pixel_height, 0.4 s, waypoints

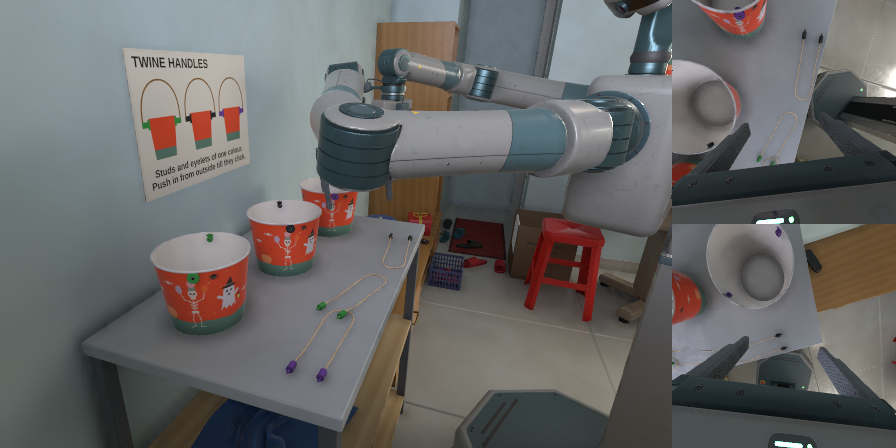R 156 242 1166, 0 100 0, 69 0 72, 128. L 58 278 903, 15 98 10, 99 -15 4, 128. Base. Camera 470, 1 35 94, 100 -2 0

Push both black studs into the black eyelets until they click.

R389159228500506500500 L363182219491523518500
